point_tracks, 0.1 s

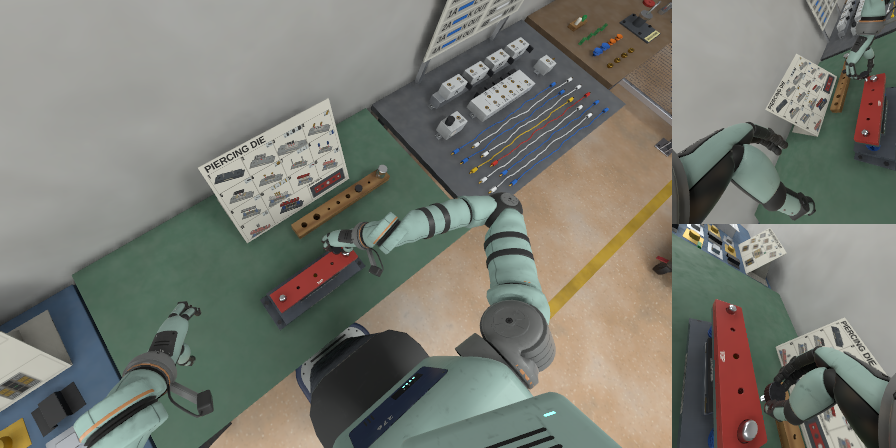R 2 66 840, -8 35 93, -96 -27 2, 21, tips 12 22 105, 20 56 105, 6 55 105. L -258 200 562, -8 36 93, 12 93 -35, 66, tips 12 0 104, 20 -79 105, 5 -79 105. Base. Camera 1844, 8 -36 -93
0: (340.3, 233.5, 0.728)
1: (343.3, 249.7, 0.840)
2: (328.6, 245.6, 0.841)
3: (0.012, 0.022, 0.105)
4: (0.020, 0.056, 0.105)
5: (0.006, 0.055, 0.105)
10: (161.6, 332.4, 0.450)
11: (189.8, 360.6, 0.547)
12: (191.8, 310.0, 0.576)
13: (0.012, 0.000, 0.104)
14: (0.020, -0.079, 0.105)
15: (0.005, -0.079, 0.105)
base: (0.000, 0.000, 0.000)

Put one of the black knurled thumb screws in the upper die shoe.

0: (335.7, 243.6, 0.736)
1: (336.5, 257.9, 0.847)
2: (327.3, 255.5, 0.847)
3: (0.014, 0.029, 0.103)
4: (0.020, 0.053, 0.104)
5: (0.006, 0.051, 0.104)
10: (161.5, 332.6, 0.450)
11: (189.7, 360.6, 0.547)
12: (191.8, 310.2, 0.576)
